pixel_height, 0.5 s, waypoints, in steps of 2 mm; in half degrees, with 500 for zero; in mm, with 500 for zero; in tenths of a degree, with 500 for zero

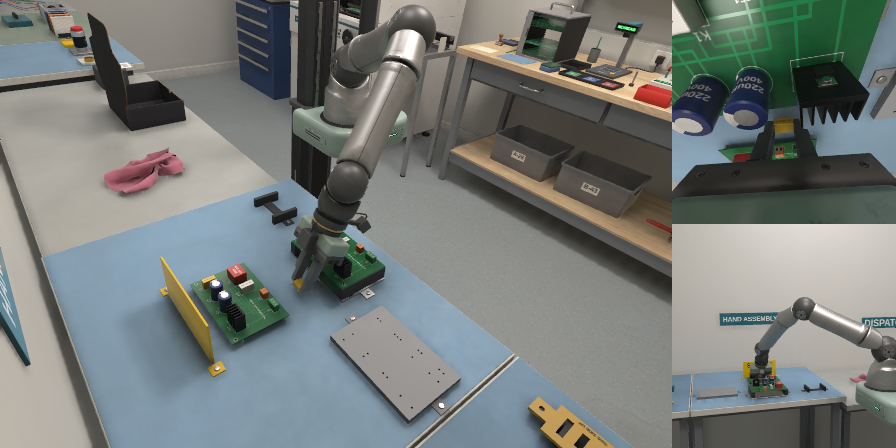R -25 603 624, -34 91 -25, 57 -1 -82, 25. Base. Camera 1485, 4 59 81, 100 -7 0

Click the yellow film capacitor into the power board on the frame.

R273249448500475500475 B499500500
